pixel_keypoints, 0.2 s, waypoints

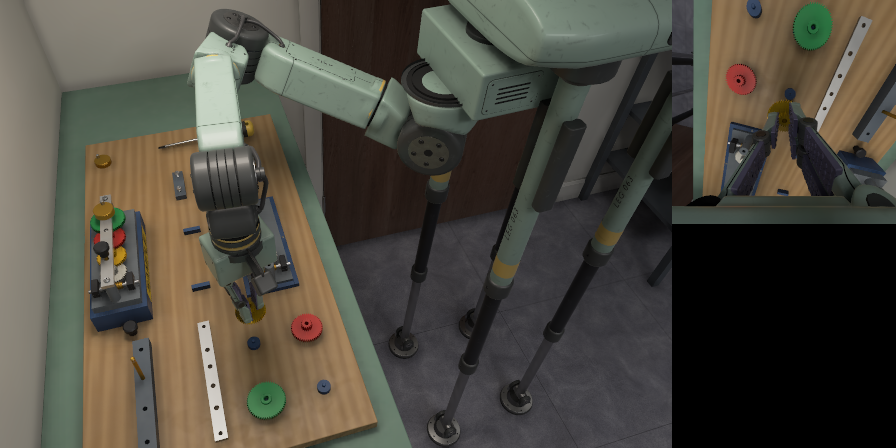R -127 113 817, 0 67 74, -84 40 -37, 12. Base. Camera 791, 1 -67 -74

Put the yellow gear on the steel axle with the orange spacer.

R405485527421563521408570528 B500500500
